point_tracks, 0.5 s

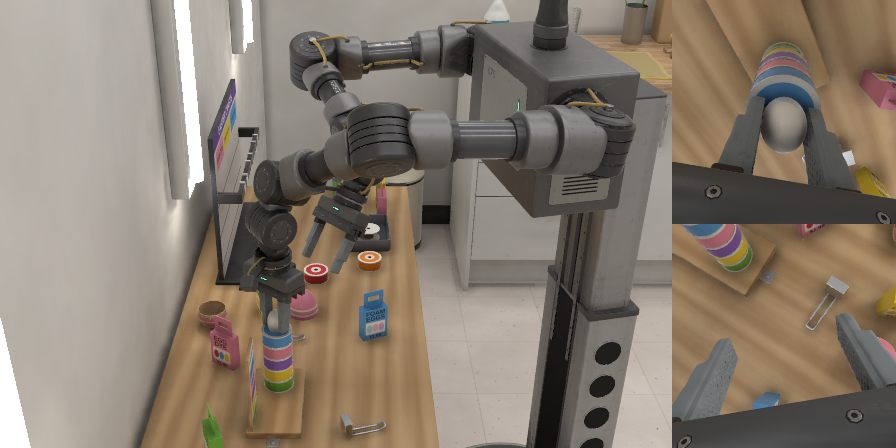R -29 72 1752, -41 91 6, -67 -35 66, 77. L -113 183 1617, 1 88 47, -77 -30 56, 30. Camera 1089, -1 -88 -47
0: (345.3, 204.5, 1.745)
1: (336.7, 267.3, 1.720)
2: (305.5, 249.5, 1.784)
10: (272.2, 266.0, 1.560)
11: (265.0, 316.1, 1.631)
12: (284.8, 325.7, 1.603)

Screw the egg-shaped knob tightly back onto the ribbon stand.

0: (345.4, 204.5, 1.745)
1: (336.8, 267.3, 1.720)
2: (305.6, 249.5, 1.784)
10: (272.1, 265.8, 1.561)
11: (258.7, 312.7, 1.641)
12: (291.0, 329.0, 1.594)
